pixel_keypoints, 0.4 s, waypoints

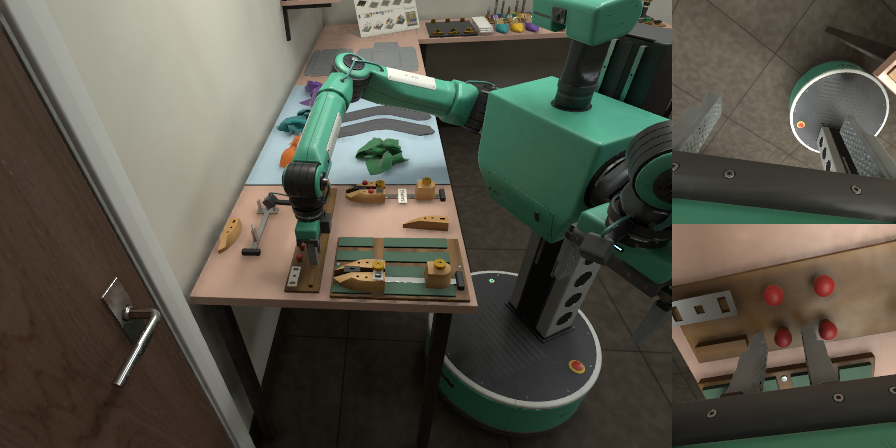R -50 71 936, 7 77 63, 11 -63 77, 32. L 353 101 526, 7 77 63, -37 -56 74, 110. Base. Camera 1492, -7 -78 -63

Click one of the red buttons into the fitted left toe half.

R473483500478548511479537488 L797509500722564500807667500 B500500500
